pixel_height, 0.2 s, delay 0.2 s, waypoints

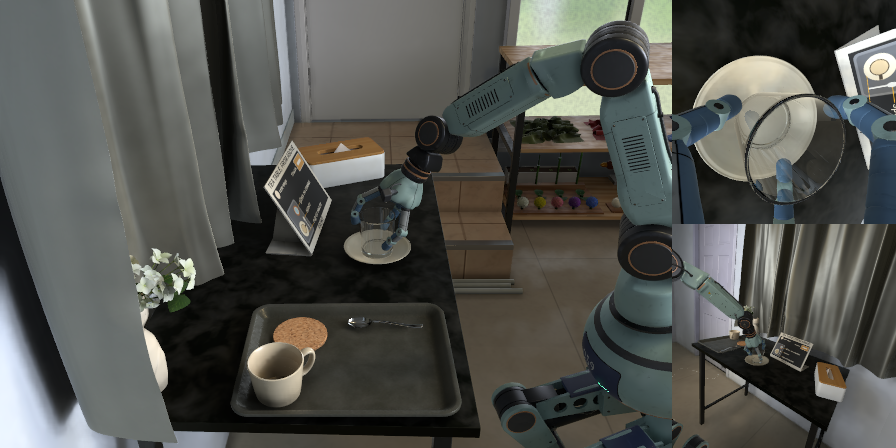R 67 662 1163, -50 86 3, -39 -25 89, 84, tips 0 -51 147, 43 25 146, -43 25 147. Base. Camera 725, -2 49 87, 100 3 0

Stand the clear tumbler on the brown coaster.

R375228063500500500479t500506500i491495499m508495499 B500500500
